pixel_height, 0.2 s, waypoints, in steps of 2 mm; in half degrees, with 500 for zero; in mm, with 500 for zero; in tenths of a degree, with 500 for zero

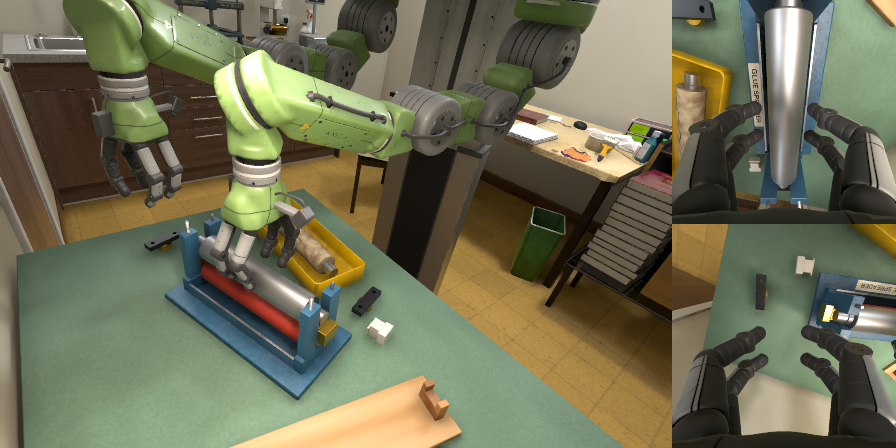R -278 304 518, 1 100 0, 90 -1 -44, 39, tips 18 -28 147, 18 27 146, -18 28 146, -18 -28 146. L -79 360 417, 0 100 0, -58 0 -82, 50, tips 18 33 146, 18 -33 146, -18 -33 146, -18 33 146. Base. Camera 1336, 6 54 84, 99 -11 0

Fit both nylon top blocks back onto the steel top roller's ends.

R163199501498460499501t500500500i500500500m500500500r500499500 L272256499500500500501t500501500i500499500m500499500r500501500 B500500500
